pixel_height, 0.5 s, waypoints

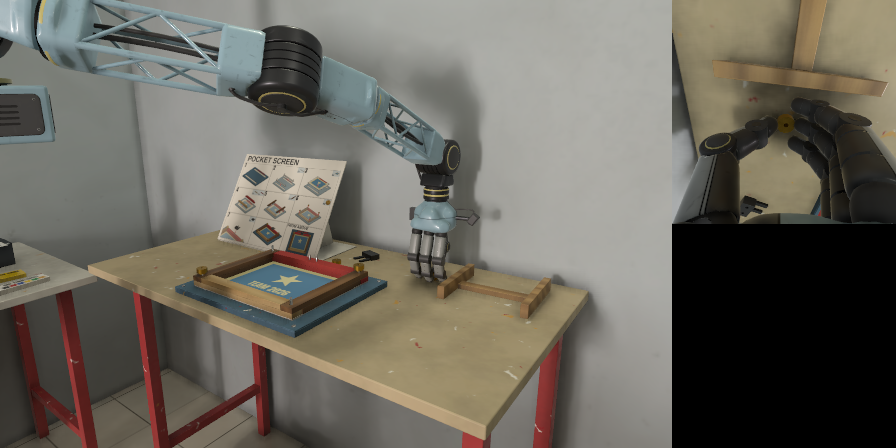R 230 409 1126, -1 100 -1, -54 -1 -84, 21, tips 0 -20 174, 30 17 176, 0 24 179, -30 17 176. Camera 433, -1 25 97, 100 2 0

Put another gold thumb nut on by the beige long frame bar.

R430250075500490500485t500506497i500500500m500488496r500498500
